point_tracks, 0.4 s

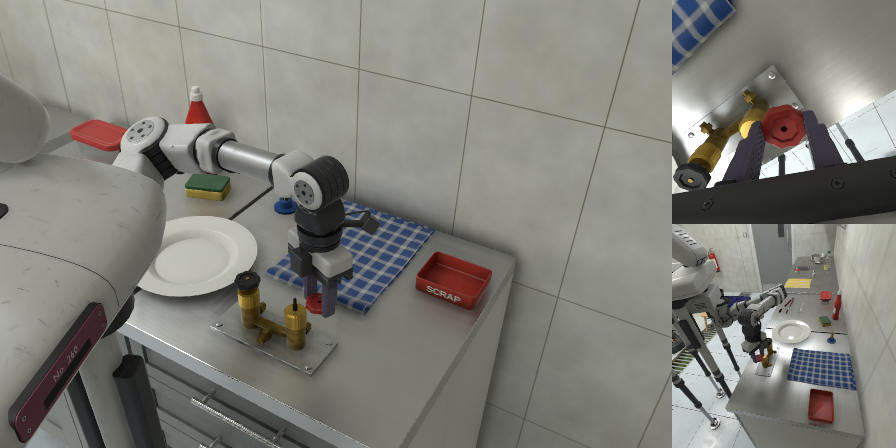R -27 125 1053, -2 82 57, 59 47 -66, 40. Base. Camera 841, 1 -82 -57
0: (318.8, 240.2, 0.985)
1: (308.1, 289.7, 1.073)
2: (329.1, 309.8, 1.033)
base: (0.000, 0.000, 0.000)

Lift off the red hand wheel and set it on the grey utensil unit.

0: (360.7, 287.6, 0.989)
1: (349.4, 334.9, 1.074)
2: (368.1, 352.7, 1.041)
